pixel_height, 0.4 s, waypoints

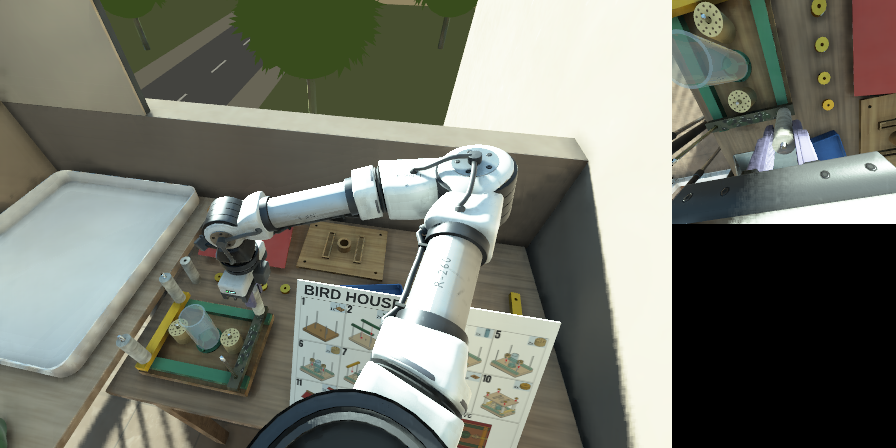R -173 581 339, -1 100 0, 19 0 98, 24. Base. Camera 718, 0 73 68, 100 0 0

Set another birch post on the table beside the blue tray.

R249261249500500500493 B500500500
